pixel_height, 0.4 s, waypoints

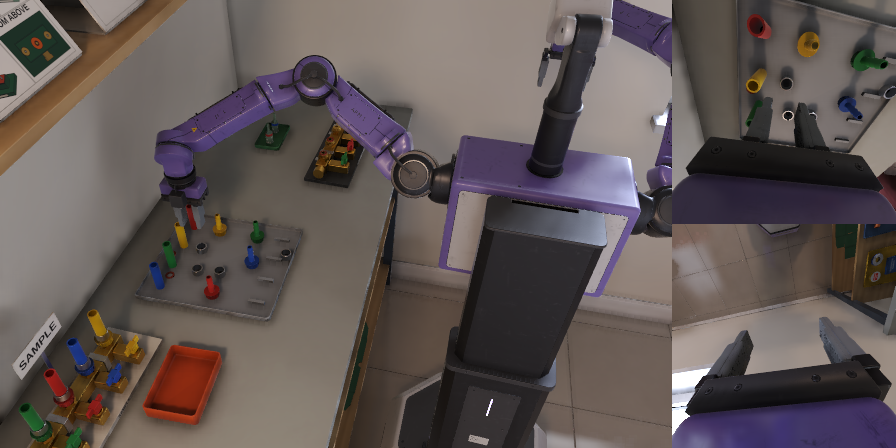R 582 755 1350, 0 100 0, -97 0 26, 94. L -350 931 1017, 0 100 0, 98 0 -21, 33. Base. Camera 1046, 0 68 73, 100 1 0

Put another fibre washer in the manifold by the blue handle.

L160243107500482501500 B500500500
